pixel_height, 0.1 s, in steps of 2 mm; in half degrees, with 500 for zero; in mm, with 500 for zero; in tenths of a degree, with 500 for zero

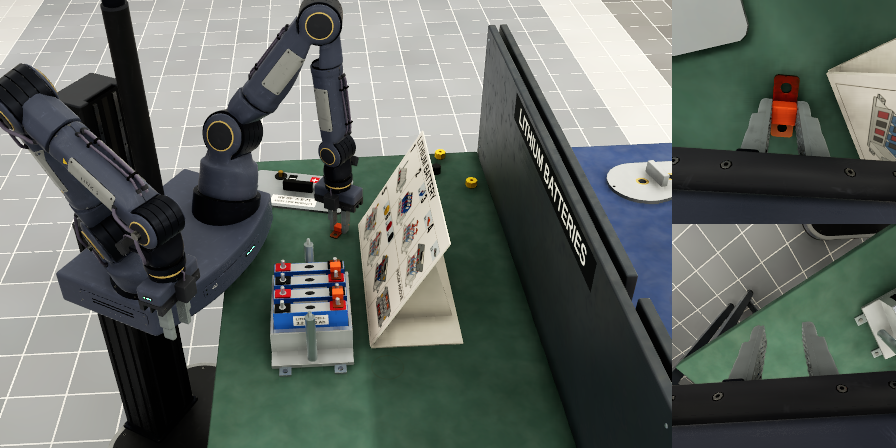R -307 976 1028, 0 100 0, 44 0 90, 33. L -28 1206 1610, 0 100 0, 87 0 -50, 21. Base. Camera 2071, -2 60 80, 100 3 0

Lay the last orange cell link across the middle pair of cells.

R176323548 L338223435500500500479 B500500500
